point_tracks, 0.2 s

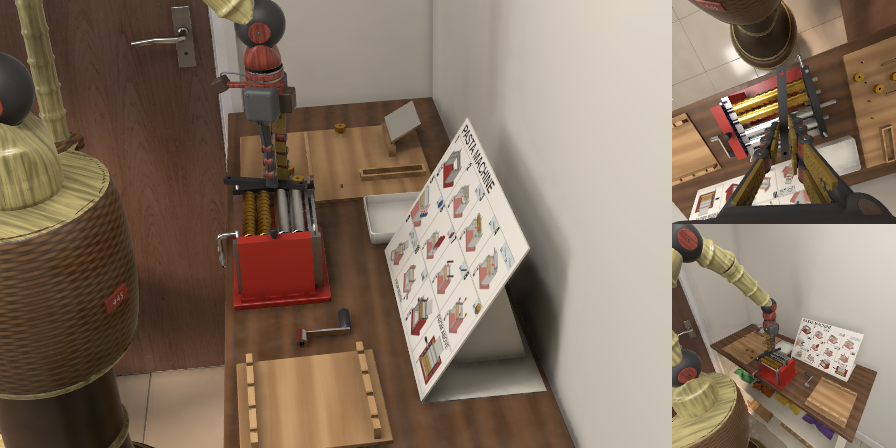R -109 -88 1746, 5 84 54, 22 -54 81, 13. Base. Camera 1026, -5 -85 -52
0: (267.1, 111.0, 1.681)
1: (270.2, 177.4, 1.733)
2: (275.3, 168.0, 1.759)
base: (0.000, 0.000, 0.000)

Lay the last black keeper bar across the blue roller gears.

0: (272.8, 121.4, 1.630)
1: (277.5, 189.2, 1.681)
2: (279.2, 181.2, 1.705)
